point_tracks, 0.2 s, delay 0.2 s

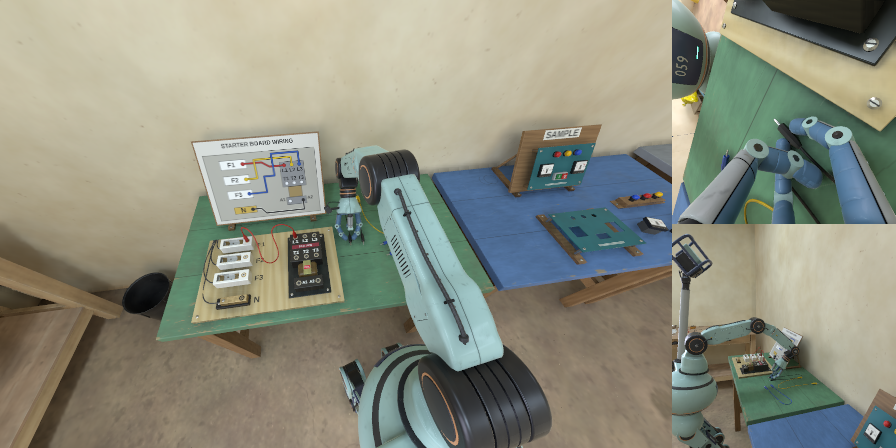R 52 48 839, 5 98 20, -7 -20 98, 25, tips 0 28 102, 15 8 146, -15 7 146. Base. Head -20 53. Camera 718, 0 -60 -80
0: (347.5, 204.0, 0.815)
1: (349.7, 237.4, 0.817)
2: (348.1, 234.4, 0.861)
3: (0.000, 0.028, 0.102)
4: (0.015, 0.008, 0.146)
5: (-0.015, 0.007, 0.146)
base: (0.000, 0.000, 0.000)
head: (-0.345, 0.927)

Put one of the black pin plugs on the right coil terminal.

0: (347.5, 204.4, 0.816)
1: (349.3, 237.1, 0.827)
2: (348.4, 235.4, 0.853)
3: (0.000, 0.028, 0.103)
4: (0.008, 0.005, 0.143)
5: (-0.007, 0.005, 0.143)
